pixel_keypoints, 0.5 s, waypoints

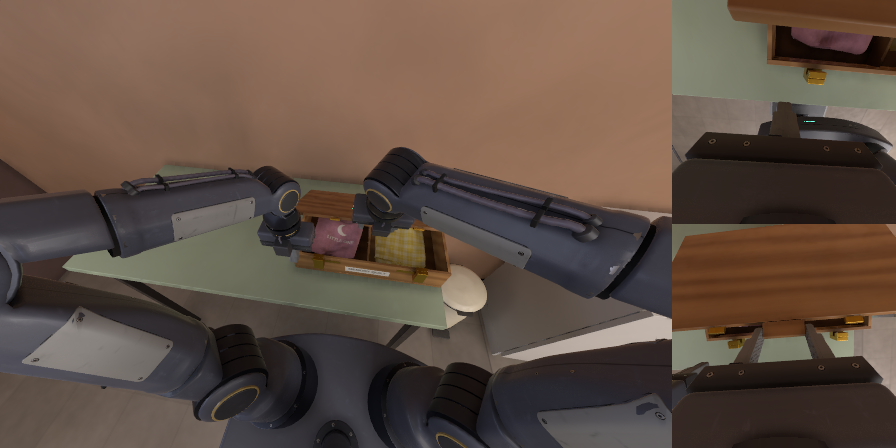R 95 3 522, 6 28 96, 99 12 -10, 60. L -104 82 559, 0 62 79, 99 12 -10, 0. Base. Camera 651, 0 -62 -78

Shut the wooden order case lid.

R542510566521530547551535549 L449504500 B500500500
